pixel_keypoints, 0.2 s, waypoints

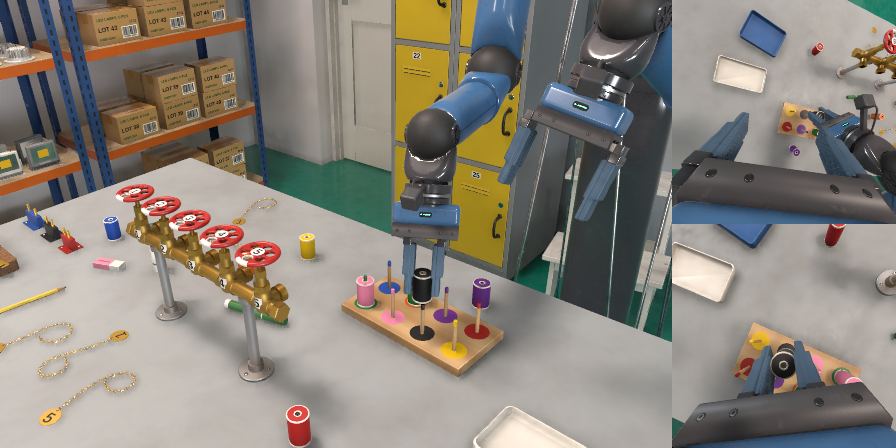R 127 92 884, -5 100 8, -98 -7 21, 29. L 257 -39 733, -35 89 28, -73 -45 52, 94. Base. Camera 606, -4 -88 -47

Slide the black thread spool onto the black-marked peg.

R591475502599597502572593500 L752312500 B500500500
